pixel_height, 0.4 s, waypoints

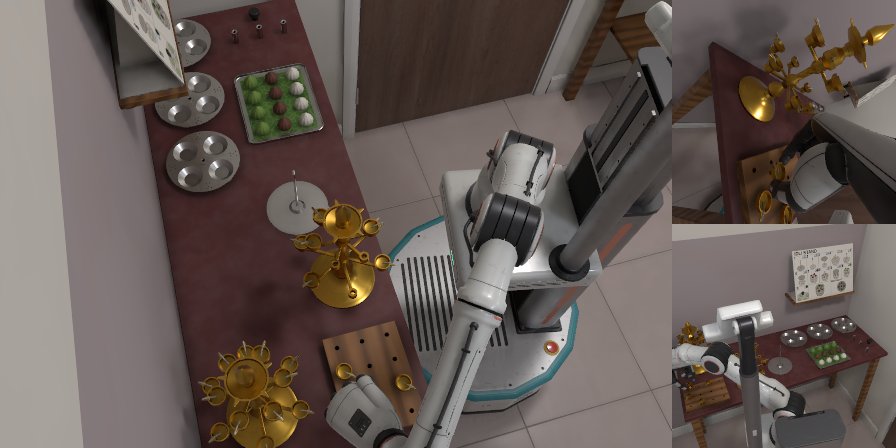R 52 1279 269, 21 92 34, -81 -4 59, 14, tips 21 41 176, 22 91 178, 9 63 95, -14 59 84, -30 58 76. Base. Camera 1358, 0 88 47, 100 0 0

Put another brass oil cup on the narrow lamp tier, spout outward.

R379375112498546501486t500508498i501492498m500501496r500501497l500501497 B500500500
